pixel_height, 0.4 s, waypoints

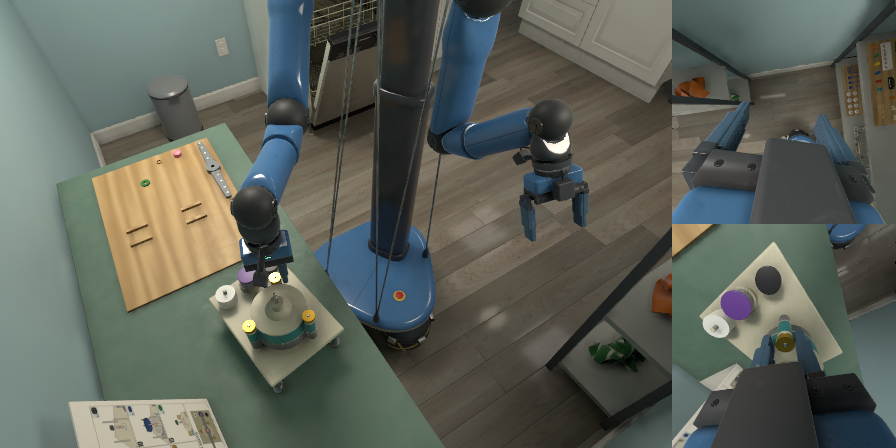R -160 764 481, 0 100 0, 97 0 23, 32. L 421 693 544, 23 88 -41, -97 15 -21, 94. Base. Camera 930, -3 78 63, 100 4 0

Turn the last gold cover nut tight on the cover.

R273276165500456500500 L554225237 B500500500
